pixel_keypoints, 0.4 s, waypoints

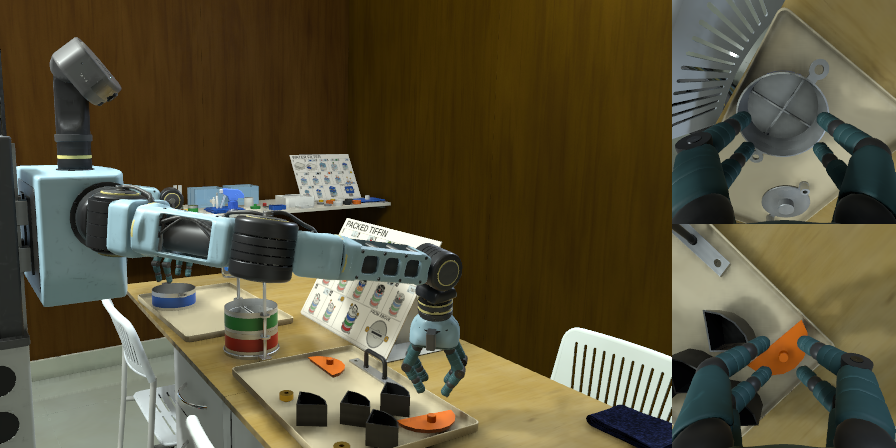R 175 280 1093, 5 95 32, 96 5 -29, 27, tips 19 -21 131, 19 21 131, -19 22 131, -19 -22 131. L -472 148 1792, -1 99 16, 41 -14 90, 66, tips 19 41 131, 19 -41 131, -19 -41 131, -19 41 131. Base. Camera 524, 1 -99 -16

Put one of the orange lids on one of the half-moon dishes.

R595679508581765508610771507t500500500i500500500m500500500r500500500 L337514500348570502327579498t500500500i500500500m500500500r500501500 B500500500
